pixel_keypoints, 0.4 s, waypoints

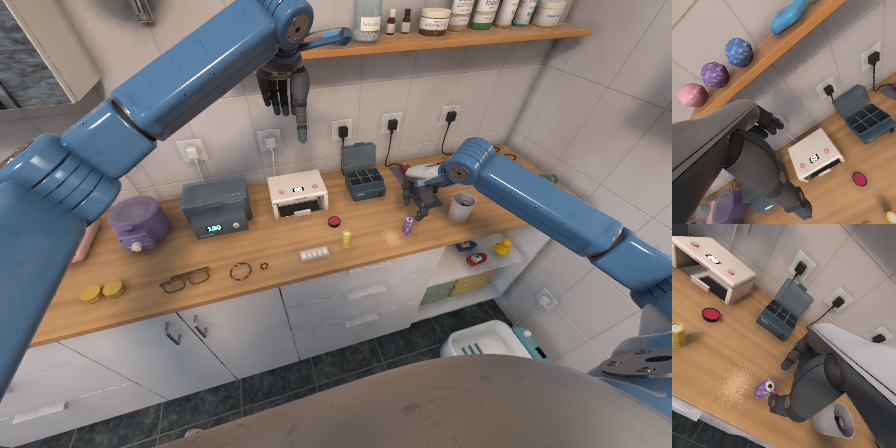R 247 -51 863, 0 70 72, -28 -69 67, 32, tips 21 29 176, 22 104 178, 9 62 105, -14 57 94, -31 55 84. L -104 -269 708, 0 70 71, 28 68 -67, 136, tips 22 15 175, 30 -149 177, 6 -149 178, -18 -150 173, -40 -147 146. Camera 692, 0 -70 -72

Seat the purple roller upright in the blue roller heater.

R582436513578488516571474508t500503499i499498500m500500500r500500500l500500499 L454270500
